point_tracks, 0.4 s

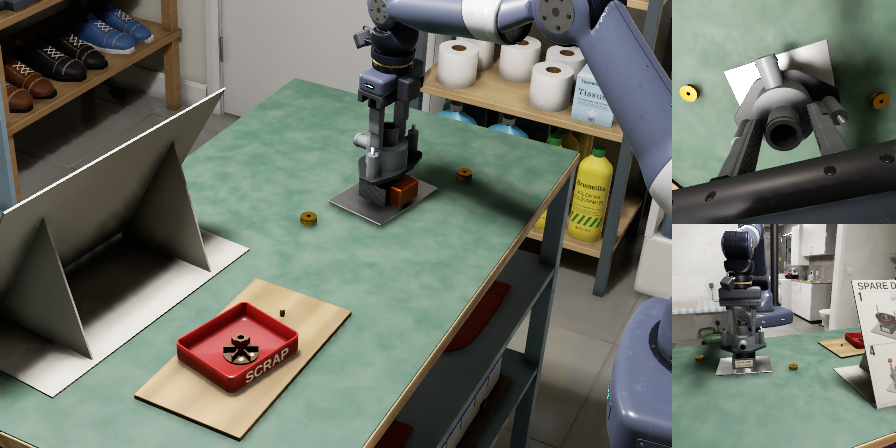R 84 -144 1814, -3 84 54, 64 -40 66, 50. Camera 969, 3 -84 -54
0: (391.3, 65.9, 1.750)
1: (373.5, 141.4, 1.791)
2: (400.0, 126.5, 1.837)

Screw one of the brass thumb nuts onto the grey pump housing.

0: (391.5, 41.3, 1.727)
1: (374.0, 118.5, 1.768)
2: (399.9, 103.7, 1.815)
